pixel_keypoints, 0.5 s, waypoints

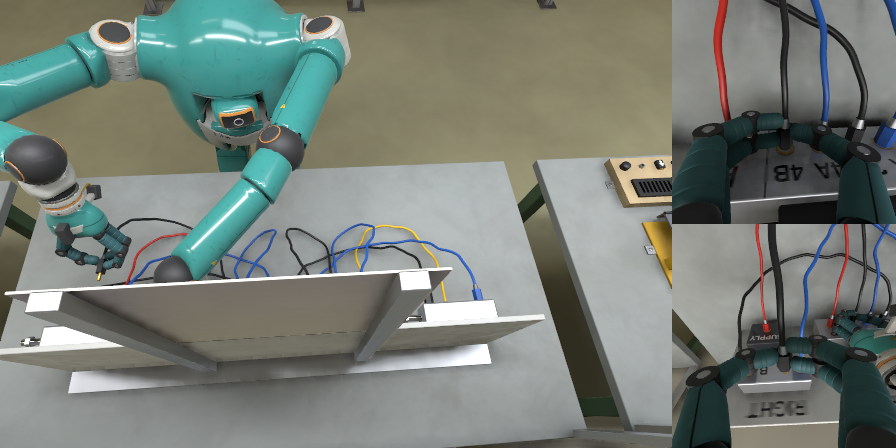R -437 74 727, 0 72 69, 100 -4 4, 8, tips 0 -14 129, 12 9 130, -12 14 131. L -258 211 854, 5 51 86, 100 -5 -3, 7, tips 0 14 131, 12 -9 131, -12 -11 131. Base. Camera 931, 3 -44 -90

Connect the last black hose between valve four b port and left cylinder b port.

R239489500264559500275558500t500514491i500489493m500486492 L365622493389649493380650493t500480485i500516490m500518489 B500500500
